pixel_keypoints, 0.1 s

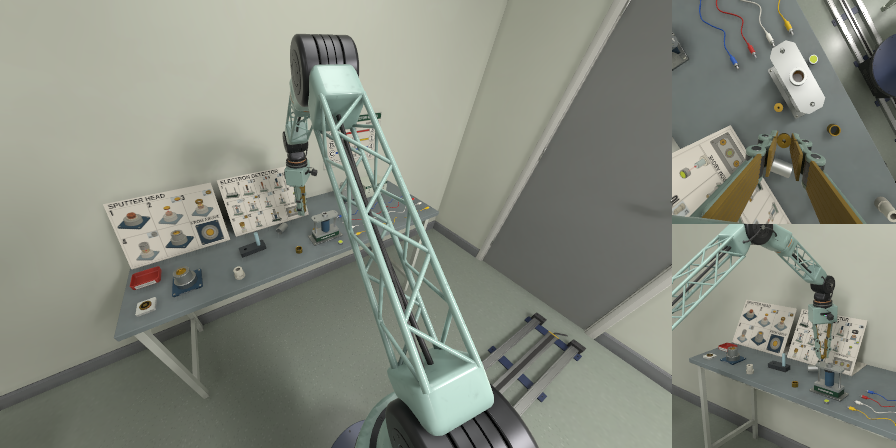R -171 -74 1122, -1 77 63, -16 63 -76, 25. Base. Camera 776, 0 -80 -61

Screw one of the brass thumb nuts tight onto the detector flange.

R465443487466474479467476496
